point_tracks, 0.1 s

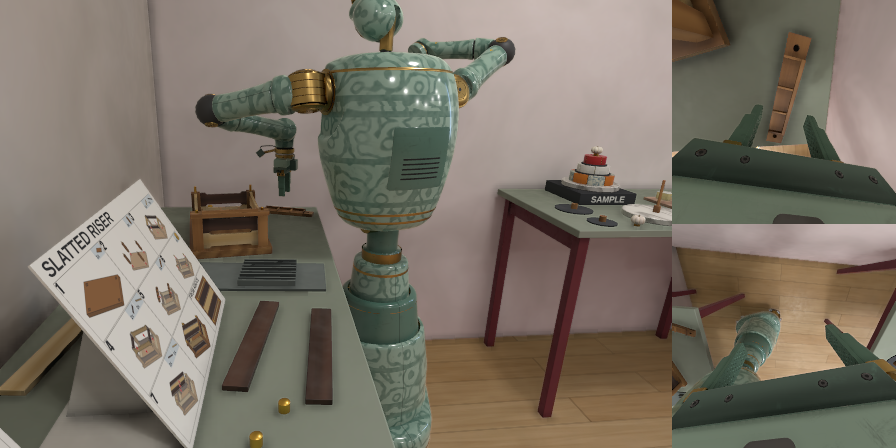R 309 -445 1782, -3 95 31, 90 -11 42, 110. L -184 -119 1648, -3 95 31, 17 -30 94, 58. Base. Camera 485, 4 -95 -31
0: (417.5, 75.2, 1.745)
1: (400.8, 107.9, 1.755)
2: (428.8, 107.8, 1.809)
10: (283.4, 156.1, 1.610)
11: (286.5, 187.1, 1.684)
12: (280.4, 192.2, 1.611)
base: (0.000, 0.000, 0.000)

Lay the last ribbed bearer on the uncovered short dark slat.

0: (417.5, 75.2, 1.745)
1: (400.8, 107.9, 1.755)
2: (428.8, 107.7, 1.809)
10: (283.4, 160.8, 1.616)
11: (286.5, 191.4, 1.690)
12: (280.4, 196.7, 1.616)
